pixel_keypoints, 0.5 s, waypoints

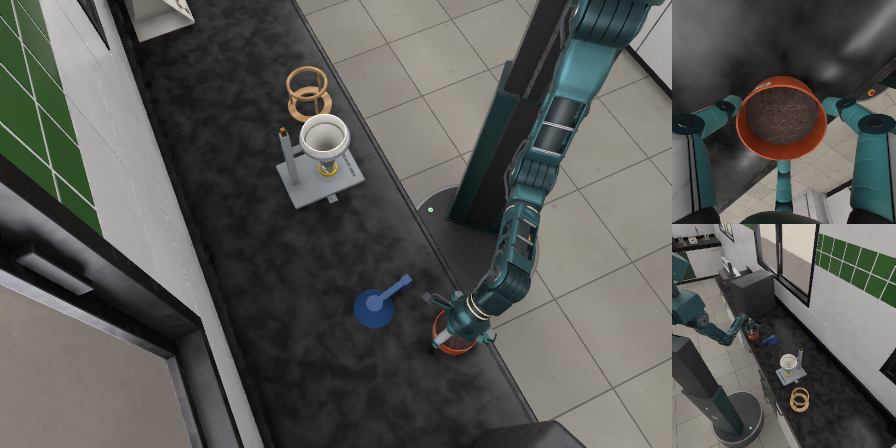R 287 245 1171, 4 41 91, 83 -52 20, 100, tips 0 -62 152, 50 29 152, -48 28 152. Base. Camera 1227, -4 -41 -91

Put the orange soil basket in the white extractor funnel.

R631630482602667485638631482t500515500i476487497m522488497
